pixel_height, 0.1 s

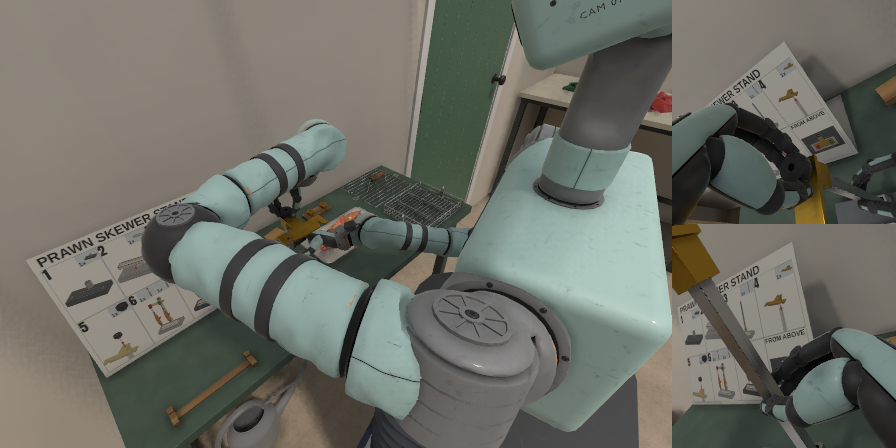R -113 573 584, -69 31 -66, -69 0 72, 7, tips 13 31 105, 20 50 105, 5 50 106. L -116 429 577, 0 100 0, 93 0 -36, 20, tips 13 -23 104, 20 -57 105, 5 -54 105. Base. Camera 727, -1 63 78, 100 2 0

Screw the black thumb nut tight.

R293256154500500500493t502518493i499494498m500491496 L285210298500549500485t501492498i499504499m500503498 B500500500
